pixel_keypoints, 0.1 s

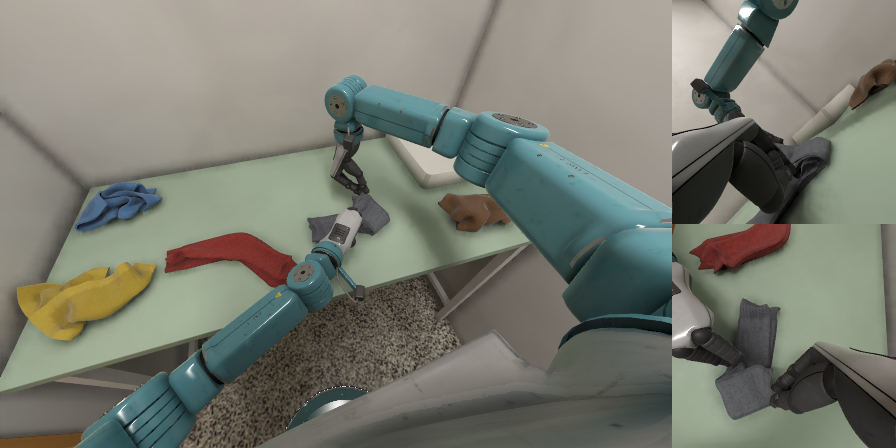R 66 -87 621, 63 64 44, -69 21 69, 0, tips 15 38 125, 22 50 126, 5 45 125. L 51 0 600, 27 -8 96, -28 95 16, 0, tips 21 -44 80, 17 -47 124, 6 -44 75. Base. Head -22 52. Camera 1306, 0 -61 -79

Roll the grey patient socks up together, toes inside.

R495395496t502518493i498490497m500497499 L508506497518504498521493498t500500500i500500500m500500501 B500500500 E501500
